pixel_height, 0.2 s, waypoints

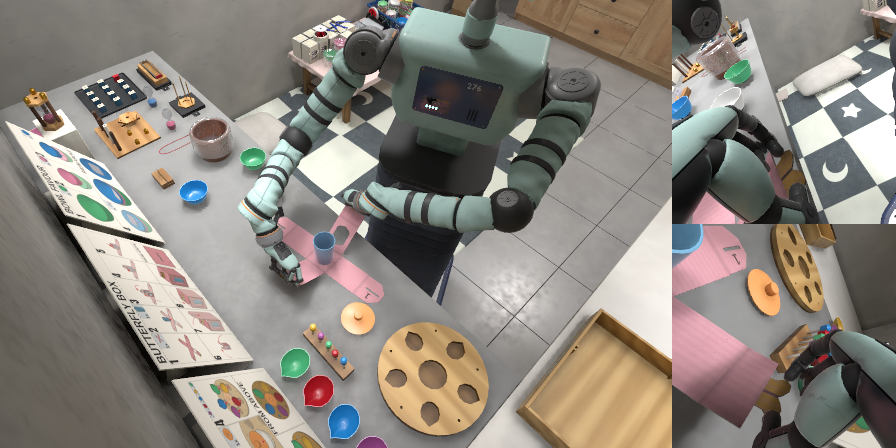R -114 907 494, -17 96 -21, 78 0 -63, 21, tips 13 16 91, 14 61 92, 5 37 53. L 75 910 725, 18 96 21, 78 0 -63, 19, tips 15 -17 91, 14 -60 92, 5 -37 56. Base. Camera 992, 1 81 59, 100 -2 0

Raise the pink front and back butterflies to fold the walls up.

R281285066507500495504t500497500i500503500m500500500 L358209064494500506504t499503500i499497500m500500500 B500500500
